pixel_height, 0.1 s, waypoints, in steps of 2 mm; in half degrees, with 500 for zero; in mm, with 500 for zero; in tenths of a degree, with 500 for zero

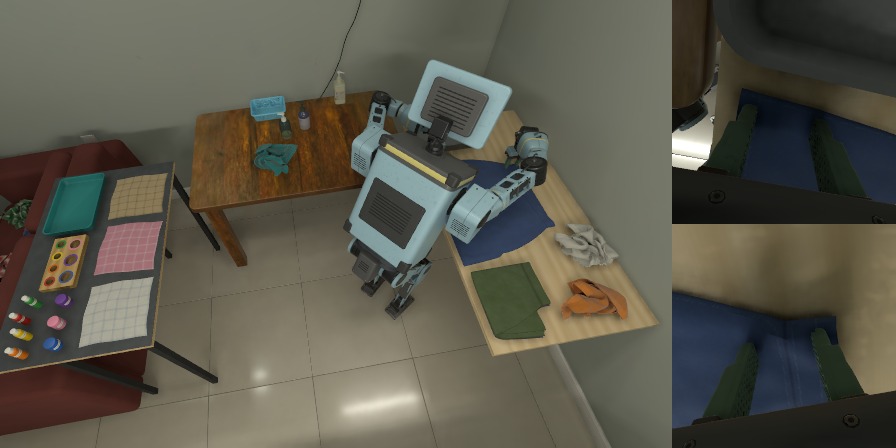R 854 1382 1256, 0 100 0, 99 0 17, 44. L 443 1385 1307, 0 100 1, 99 0 17, 44. Base. Camera 2207, -3 83 55, 100 4 0

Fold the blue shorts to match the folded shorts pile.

R510164411500499500500 L428159410500499500500 B501500500
